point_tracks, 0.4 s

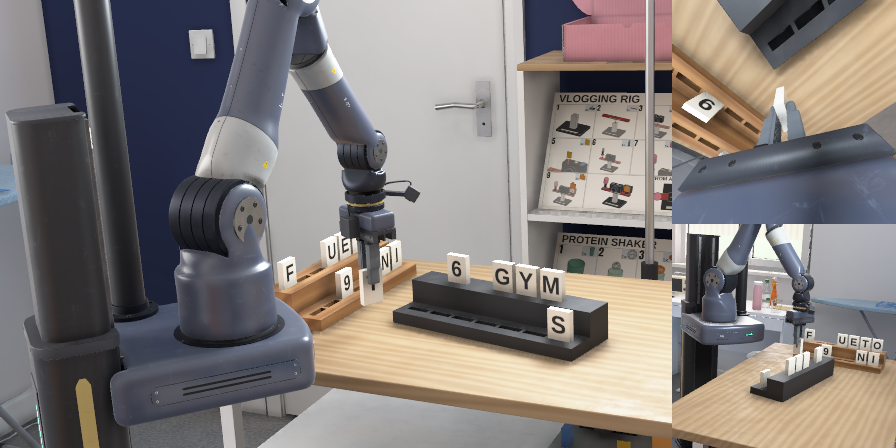R 60 90 1924, 7 97 25, 51 18 -84, 11. Base. Camera 1472, -7 -97 -25
0: (365.0, 207.9, 1.894)
1: (364.5, 272.7, 1.937)
2: (374.0, 276.6, 1.911)
base: (0.000, 0.000, 0.000)

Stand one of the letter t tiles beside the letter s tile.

0: (426.4, 210.9, 1.844)
1: (429.5, 277.7, 1.883)
2: (431.0, 281.1, 1.863)
